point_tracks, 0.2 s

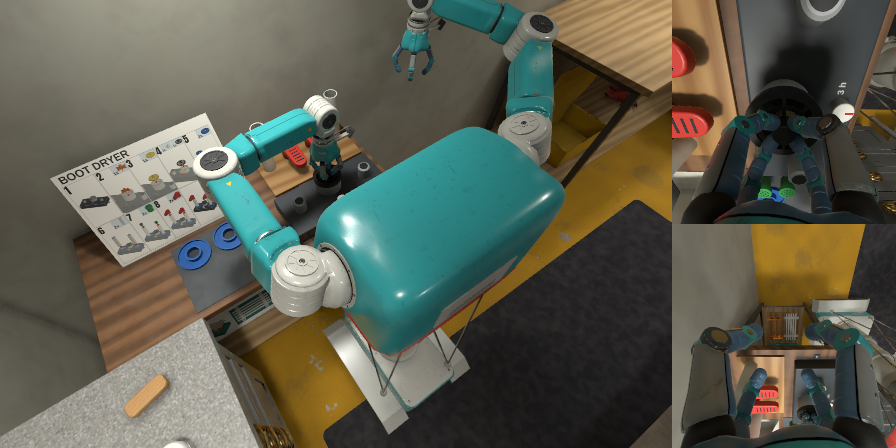R 230 -469 1058, 5 53 85, -22 83 -51, 60, tips 0 -37 123, 37 0 123, 0 37 123, -37 0 123. L -27 -157 1039, 5 53 84, 98 14 -14, 17, tips 0 14 122, 14 0 122, 0 -16 122, -16 0 122. Base. Camera 914, -6 -53 -85
0: (416.6, 29.0, 0.957)
1: (412.2, 60.6, 1.079)
2: (409.4, 76.7, 1.038)
3: (0.000, -0.037, 0.123)
4: (0.037, 0.000, 0.123)
5: (0.000, 0.037, 0.123)
6: (-0.037, 0.000, 0.123)
10: (322.9, 140.8, 0.937)
11: (332.1, 171.0, 1.036)
12: (320.1, 169.6, 1.041)
13: (0.000, 0.014, 0.122)
14: (0.014, 0.000, 0.122)
15: (0.000, -0.016, 0.122)
16: (-0.016, 0.000, 0.122)
base: (0.000, 0.000, 0.000)

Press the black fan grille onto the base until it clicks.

0: (416.5, 29.1, 0.957)
1: (412.1, 60.7, 1.079)
2: (409.3, 76.8, 1.039)
3: (0.000, -0.037, 0.124)
4: (0.037, 0.000, 0.124)
5: (0.000, 0.037, 0.124)
6: (-0.037, 0.000, 0.124)
10: (322.8, 140.7, 0.937)
11: (329.5, 170.6, 1.037)
12: (322.4, 169.8, 1.040)
13: (0.000, -0.008, 0.108)
14: (-0.018, 0.000, 0.099)
15: (0.000, 0.016, 0.099)
16: (0.015, 0.000, 0.100)
